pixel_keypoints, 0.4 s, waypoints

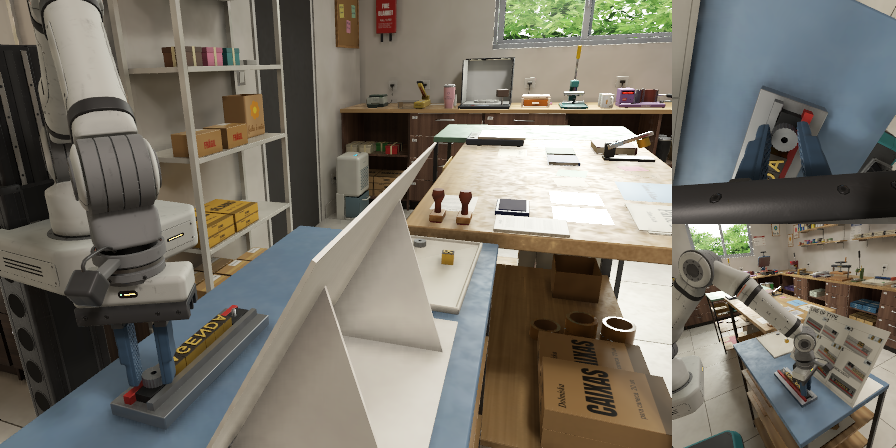R -205 163 529, 3 95 31, -100 6 -7, 25. Base. Camera 364, -3 -95 -31

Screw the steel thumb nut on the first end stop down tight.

R294569504318729473307704535 B500500500
